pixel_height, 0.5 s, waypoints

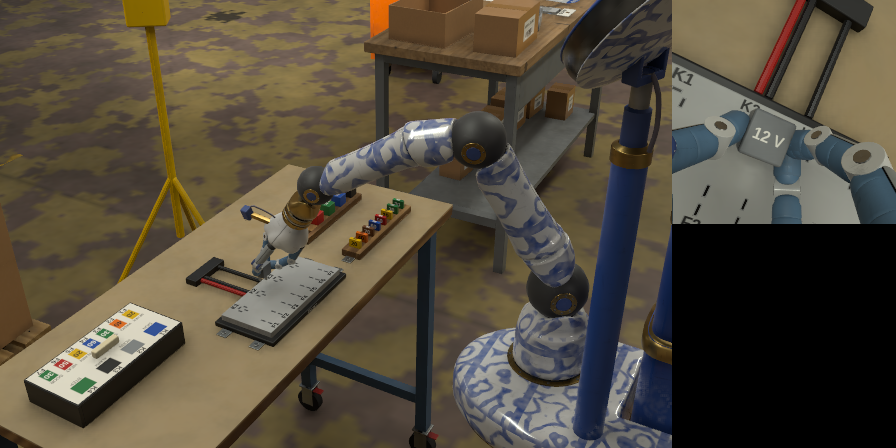R -175 936 1457, -46 85 27, 54 3 84, 14, tips 0 -32 146, 5 5 145, -4 5 145. Base. Camera 1023, -2 50 86, 100 3 0

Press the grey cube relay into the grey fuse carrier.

R264272072500500500531t500543473i460475447m540474445
